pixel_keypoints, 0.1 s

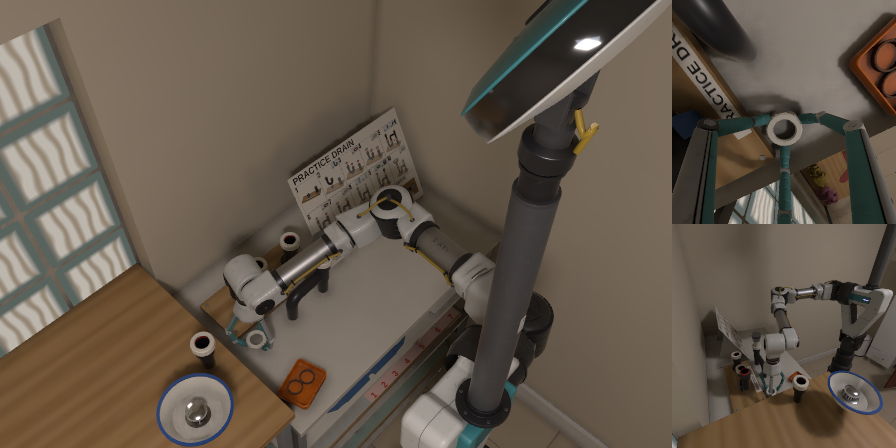R -208 302 1706, 0 64 77, -24 75 -62, 47, tips 0 -29 198, 25 16 199, -25 16 199. Base. Camera 1522, 0 -64 -77

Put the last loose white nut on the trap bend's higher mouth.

R416630494422654492417680497t500533489i457473480m543473480 B500500500
